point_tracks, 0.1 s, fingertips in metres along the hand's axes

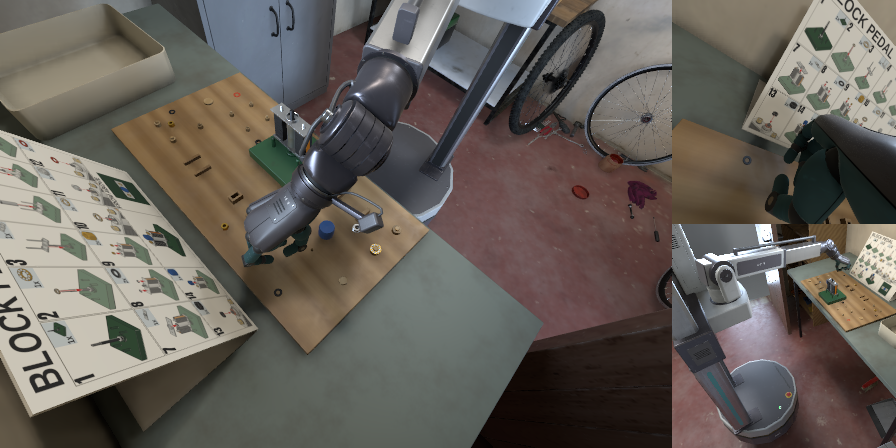R -93 53 487, -12 53 84, -88 33 -34, 3, tips 18 32 104, 19 63 104, 6 36 87, -9 31 78, -19 32 70. Base. Camera 1325, 11 -49 -86
0: (273.6, 215.3, 0.386)
1: (283.8, 253.7, 0.491)
2: (270.4, 258.9, 0.483)
3 thumb: (0.018, 0.032, 0.104)
4 index: (0.019, 0.063, 0.104)
5 middle: (0.006, 0.036, 0.087)
6 ring: (-0.009, 0.031, 0.078)
7 little: (-0.019, 0.032, 0.070)
base: (0.000, 0.000, 0.000)

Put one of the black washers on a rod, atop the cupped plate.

0: (273.6, 245.3, 0.390)
1: (282.4, 276.6, 0.495)
2: (268.8, 281.7, 0.487)
7 little: (-0.018, 0.032, 0.071)
